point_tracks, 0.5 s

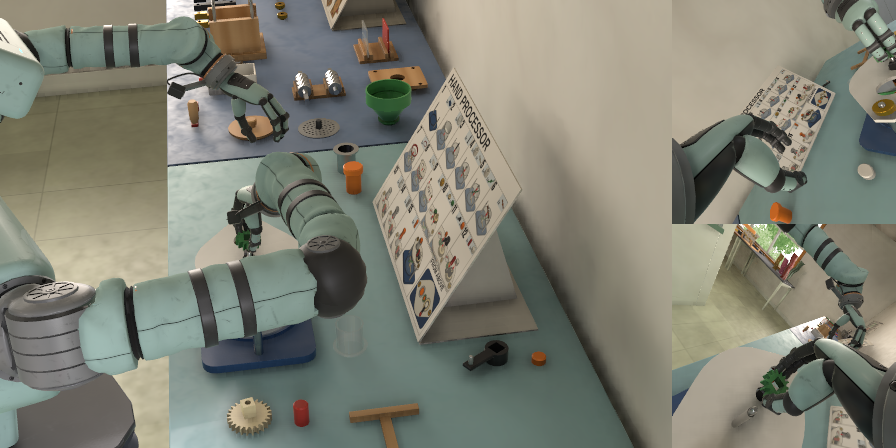R -136 18 1663, -12 77 62, -38 -62 69, 31, tips 13 16 105, 20 58 106, 5 60 105. L -121 -151 1845, 28 85 44, -88 4 47, 38, tips 13 -14 104, 20 -64 105, 5 -65 105. Base. Camera 1082, -4 -84 -55
0: (252.6, 172.0, 1.588)
1: (252.0, 245.0, 1.645)
2: (241.3, 224.4, 1.680)
3: (0.013, 0.016, 0.105)
4: (0.020, 0.058, 0.106)
5: (0.005, 0.060, 0.105)
10: (241.9, 69.7, 1.792)
11: (249.5, 135.6, 1.858)
12: (278.6, 132.8, 1.831)
13: (0.013, -0.014, 0.104)
14: (0.020, -0.064, 0.105)
15: (0.005, -0.065, 0.105)
base: (0.000, 0.000, 0.000)

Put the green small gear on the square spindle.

0: (254.2, 179.9, 1.597)
1: (252.2, 249.8, 1.658)
2: (244.5, 235.4, 1.683)
3: (0.012, 0.029, 0.103)
4: (0.019, 0.052, 0.104)
5: (0.005, 0.053, 0.103)
10: (242.0, 69.7, 1.792)
11: (249.6, 135.7, 1.859)
12: (278.6, 132.9, 1.831)
13: (0.014, -0.014, 0.104)
base: (0.000, 0.000, 0.001)
